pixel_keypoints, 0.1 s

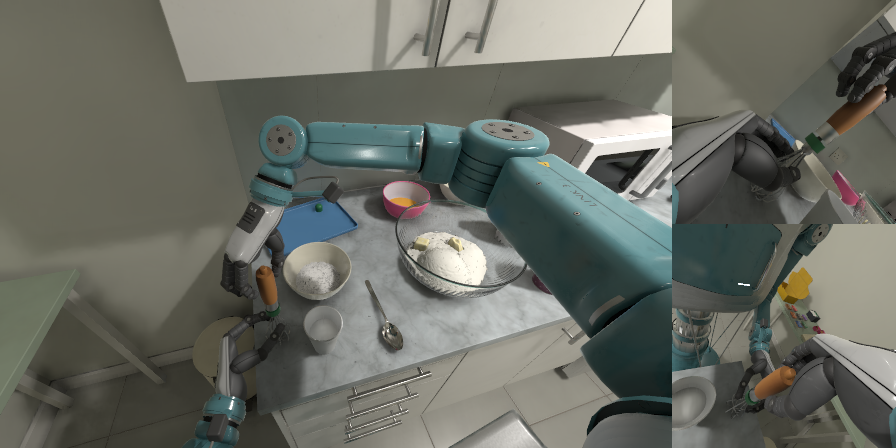R -120 93 440, 2 77 63, -62 50 -60, 36, tips 15 21 124, 21 72 125, 4 72 125. L -124 192 517, 71 -48 51, 71 48 -52, 17, tips 15 -29 124, 21 -59 125, 5 -63 125. Base. Head -22 41. Camera 557, 0 -76 -66

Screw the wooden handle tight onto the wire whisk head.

R410499501435562514419605486t500499500i500500500m500500500 L378716502440651510433640494t499475491i499515494m500511495 B500500500 E501500
